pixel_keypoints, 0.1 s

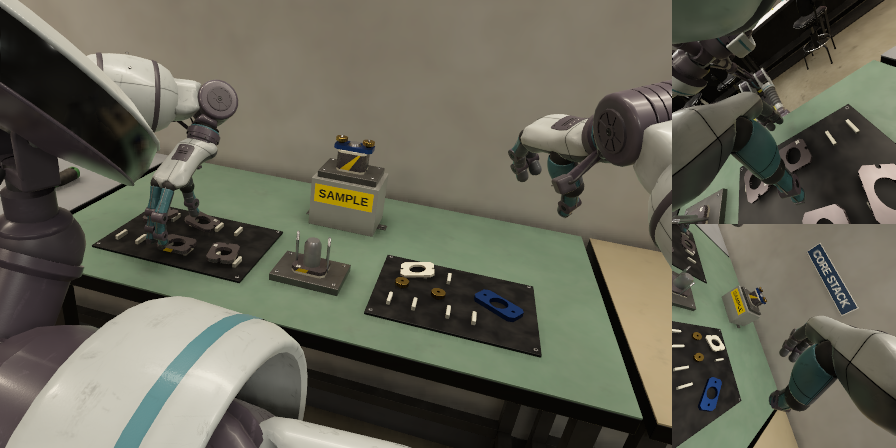R 327 -57 796, 25 55 80, -38 -70 60, 68, tips 21 14 153, 34 102 155, 9 102 155. L -323 -4 1033, -10 90 42, 28 -38 88, 119, tips 22 13 152, 30 -129 154, 5 -126 155. Base. Camera 1412, 9 -89 -44

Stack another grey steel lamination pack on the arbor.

R715364500727474498690416502t500500500i500500500m500500500 L338412500t500501500i500499500m500495500 B500500500
